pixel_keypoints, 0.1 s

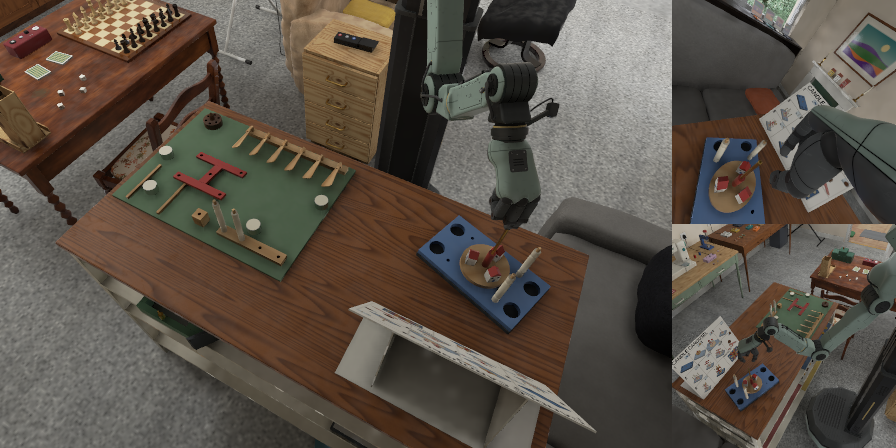R 351 -21 893, -1 60 80, 12 80 -60, 16, tips 19 31 149, 20 80 150, 8 52 90, -13 48 80. Base. Camera 1851, 2 -57 -82

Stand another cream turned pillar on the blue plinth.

R659417498638465502644489498t500500500i500500500m500500499r500500500 B500500500
